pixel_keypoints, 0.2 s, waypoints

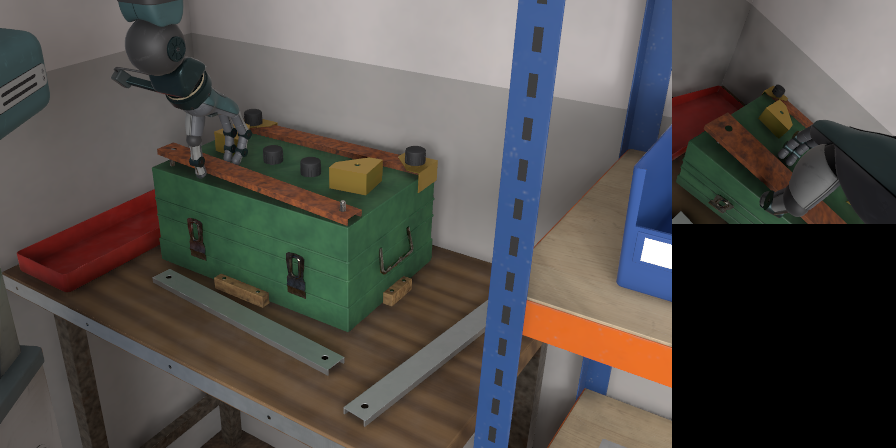R -184 -96 1146, -3 88 48, 58 -38 72, 51, tips 15 14 124, 21 80 125, 4 79 125. Base. Camera 634, -1 -89 -46

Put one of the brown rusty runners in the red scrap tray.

R400307480391435474425410478t500500500i500500500m500500500 B500500500
